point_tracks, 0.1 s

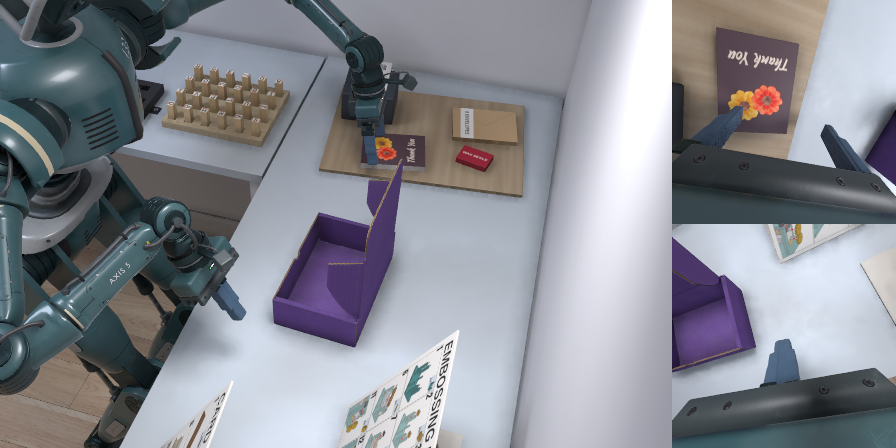R -163 144 1325, 46 73 50, -41 68 -61, 0. L 86 -171 1728, 14 80 58, -17 60 -78, 110. Base. Camera 1170, 2 -71 -71
0: (195.9, 258.8, 1.265)
1: (238.5, 306.3, 1.331)
2: (232.6, 315.3, 1.319)
10: (368.8, 93.0, 1.658)
11: (371.2, 159.3, 1.678)
12: (379.2, 127.7, 1.779)
base: (0.000, 0.000, 0.000)

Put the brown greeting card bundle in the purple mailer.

0: (195.5, 259.5, 1.264)
1: (238.3, 306.7, 1.331)
2: (232.2, 316.0, 1.318)
10: (368.6, 93.1, 1.657)
11: (371.0, 159.5, 1.677)
12: (379.1, 127.8, 1.778)
base: (-0.002, 0.009, 0.021)
